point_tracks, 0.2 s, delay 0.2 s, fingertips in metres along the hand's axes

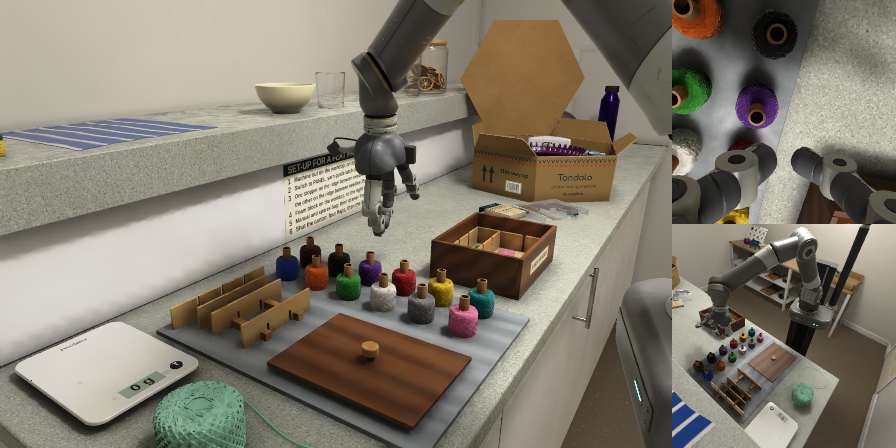R 88 -6 999, 5 91 41, 40 -39 83, 10, tips 0 -17 176, 30 121 160, 0 15 178, -30 125 157. Base. Camera 442, -1 -95 -31
0: (379.8, 159.8, 0.950)
1: (378.1, 222.7, 0.987)
2: (383.1, 216.8, 1.011)
3 thumb: (0.000, -0.017, 0.176)
4 index: (0.030, 0.121, 0.160)
5 middle: (0.000, 0.015, 0.178)
6 ring: (-0.030, 0.125, 0.157)
base: (0.000, 0.000, 0.000)

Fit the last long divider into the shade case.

0: (350.8, 163.3, 0.936)
1: (350.1, 226.9, 0.973)
2: (360.0, 221.5, 0.993)
4 index: (0.030, 0.125, 0.157)
5 middle: (0.000, 0.016, 0.178)
6 ring: (-0.030, 0.124, 0.157)
